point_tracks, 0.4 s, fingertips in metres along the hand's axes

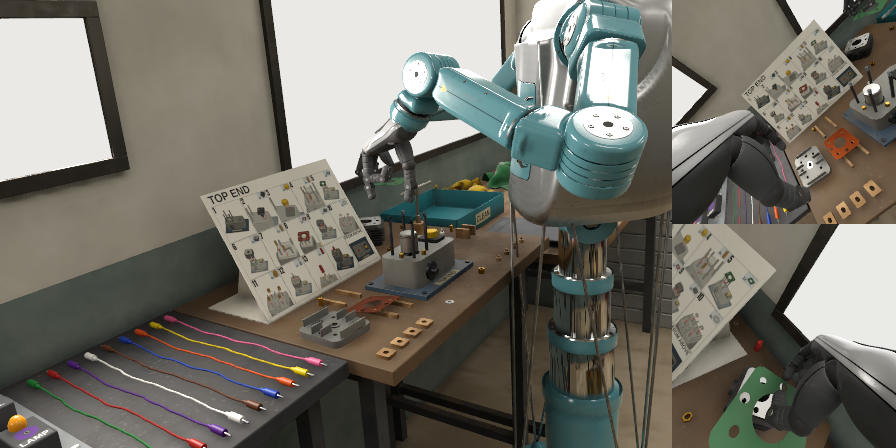R 109 -113 1617, 6 99 10, -95 2 31, 10, tips 17 28 107, 18 62 108, 6 44 65. L 93 -54 1015, 10 96 26, 78 9 -61, 40, tips 15 -9 125, 15 -84 125, 6 -43 74. Base. Camera 498, -10 -96 -26
0: (372.0, 139.2, 1.605)
1: (379.2, 182.3, 1.612)
2: (369.0, 182.7, 1.622)
3 thumb: (0.017, 0.028, 0.107)
4 index: (0.018, 0.062, 0.108)
5 middle: (0.006, 0.044, 0.065)
10: (382.8, 123.4, 0.983)
11: (403.0, 193.1, 0.997)
12: (374.2, 191.3, 1.034)
13 thumb: (0.015, -0.009, 0.125)
14 index: (0.015, -0.084, 0.125)
15 middle: (0.006, -0.043, 0.074)
base: (0.000, 0.000, 0.000)

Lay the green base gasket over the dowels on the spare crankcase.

0: (374.4, 143.0, 1.505)
1: (383.8, 188.5, 1.515)
2: (373.8, 189.5, 1.517)
3 thumb: (0.016, 0.030, 0.106)
4 index: (0.018, 0.058, 0.106)
5 middle: (0.006, 0.044, 0.066)
10: (382.8, 123.4, 0.983)
11: (402.9, 193.1, 0.997)
12: (374.2, 191.3, 1.034)
13 thumb: (0.015, -0.009, 0.124)
15 middle: (0.006, -0.043, 0.073)
